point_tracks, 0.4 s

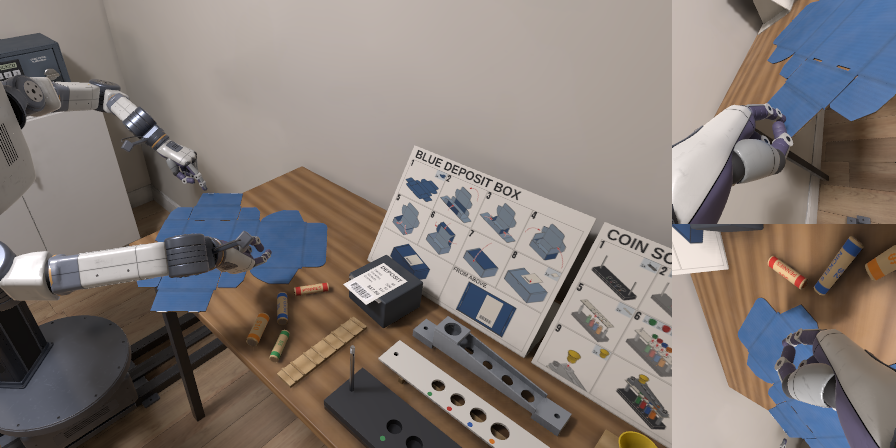R -189 20 1055, 9 -58 81, 39 77 50, 0, tips 33 78 94, 29 110 121, 5 40 64, -10 38 59, -22 37 54. L -445 -118 1456, 14 83 54, -95 -4 30, 0, tips 33 -78 94, 29 -110 121, 5 -40 64, -10 -38 59, -22 -38 55. Base. Camera 1553, 0 -81 -58
0: (233.8, 268.0, 0.957)
1: (246.1, 228.7, 1.050)
2: (250.5, 235.7, 1.060)
3: (0.033, 0.078, 0.094)
4: (0.029, 0.110, 0.121)
5: (0.005, 0.040, 0.064)
6: (-0.010, 0.038, 0.059)
7: (-0.022, 0.037, 0.054)
10: (175.1, 147.6, 1.391)
11: (184.8, 183.9, 1.459)
12: (190.5, 184.0, 1.453)
13: (0.033, -0.078, 0.094)
14: (0.029, -0.110, 0.121)
15: (0.005, -0.040, 0.064)
16: (-0.010, -0.038, 0.059)
17: (-0.022, -0.038, 0.055)
base: (0.000, 0.000, 0.000)

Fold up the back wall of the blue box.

0: (237.4, 266.0, 0.965)
1: (248.1, 227.4, 1.058)
2: (252.8, 234.2, 1.068)
5: (0.005, 0.040, 0.063)
6: (-0.009, 0.038, 0.059)
10: (175.1, 147.7, 1.391)
11: (184.9, 183.9, 1.459)
12: (190.6, 184.0, 1.453)
13: (0.032, -0.078, 0.094)
